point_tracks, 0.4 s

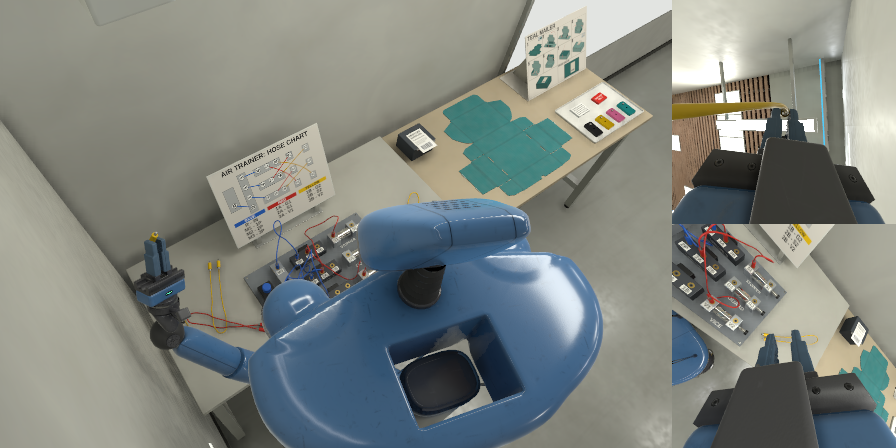R 269 -22 1544, -50 -2 87, 12 -99 4, 22. L -379 44 1016, 3 -91 -40, -54 33 -78, 11. Base. Camera 1586, 4 -53 -85
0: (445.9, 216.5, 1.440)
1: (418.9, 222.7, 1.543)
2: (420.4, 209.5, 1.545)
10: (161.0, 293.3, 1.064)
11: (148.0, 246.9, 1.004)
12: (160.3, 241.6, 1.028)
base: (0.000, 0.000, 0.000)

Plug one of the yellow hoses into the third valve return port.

0: (446.0, 216.5, 1.440)
1: (419.0, 222.6, 1.543)
2: (420.5, 209.5, 1.545)
10: (176.9, 273.1, 1.072)
11: (169.9, 225.1, 1.016)
12: (177.7, 222.3, 1.031)
